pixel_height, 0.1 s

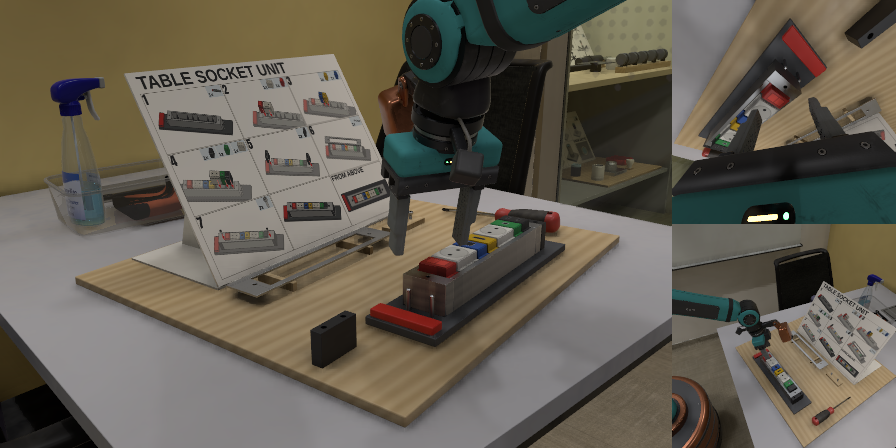R 96 231 669, -7 96 27, -95 2 -30, 66. Camera 335, -1 30 95, 100 3 0

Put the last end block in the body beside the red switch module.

R391254103501468503500
